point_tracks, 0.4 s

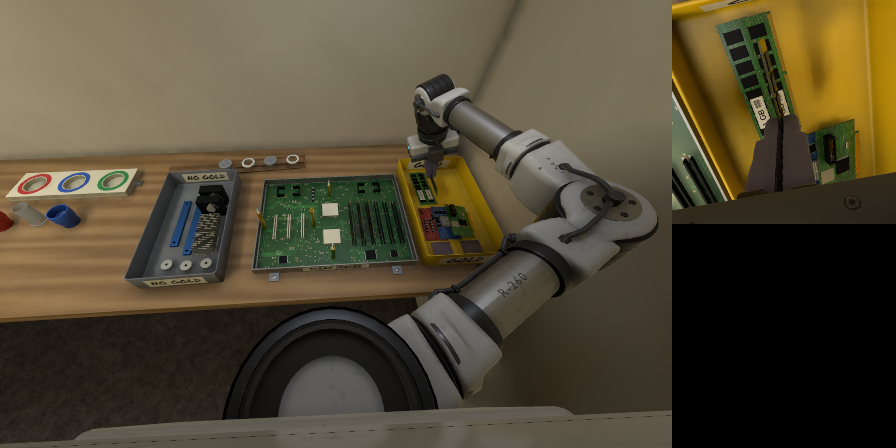R 261 -142 715, 26 55 79, 96 -19 -18, 2. Base. Head -2 54. Camera 1407, 0 -58 -81
0: (431.5, 135.7, 0.620)
1: (425.7, 172.3, 0.717)
2: (434.0, 170.5, 0.713)
base: (0.000, 0.000, 0.000)
head: (-0.039, 0.951)

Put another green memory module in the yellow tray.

0: (430.0, 149.1, 0.675)
1: (428.5, 180.5, 0.771)
2: (435.5, 178.6, 0.766)
